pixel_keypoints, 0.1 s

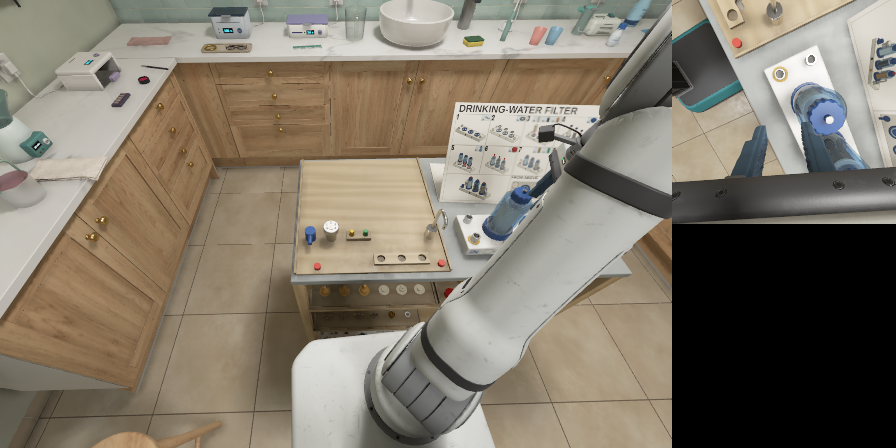R 452 -55 640, -14 56 82, 31 -76 57, 35. Base. Camera 703, 0 -61 -80

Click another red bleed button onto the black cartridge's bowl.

R715422511673490509672463509 B500500500
